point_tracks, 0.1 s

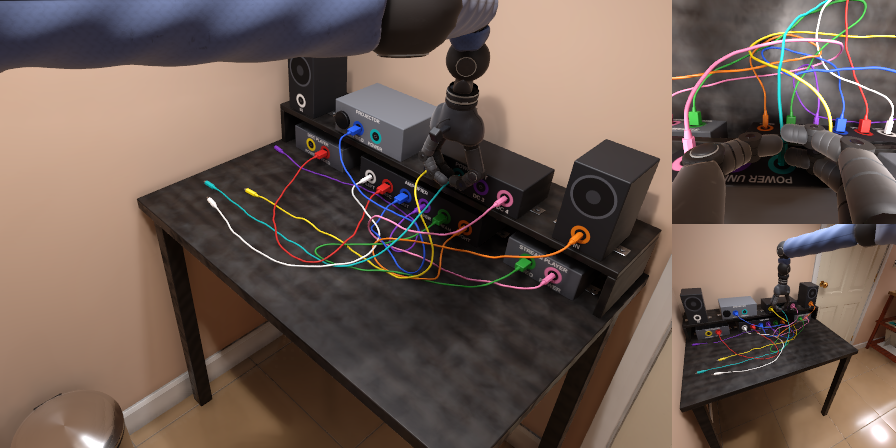R 234 -87 1168, 0 78 62, -68 -46 57, 0, tips 0 -13 160, 15 5 161, -15 12 161. Base. Camera 775, 1 -80 -60
0: (455.8, 129.5, 1.093)
1: (451.8, 182.8, 1.162)
2: (444.1, 178.8, 1.173)
3: (0.000, -0.013, 0.160)
4: (0.015, 0.005, 0.161)
5: (-0.015, 0.012, 0.161)
base: (0.000, 0.000, 0.000)

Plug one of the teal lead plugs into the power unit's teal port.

0: (459.5, 127.7, 1.099)
1: (455.3, 180.6, 1.169)
2: (447.7, 176.6, 1.180)
3: (0.000, 0.011, 0.141)
4: (0.015, -0.015, 0.147)
5: (-0.015, -0.010, 0.147)
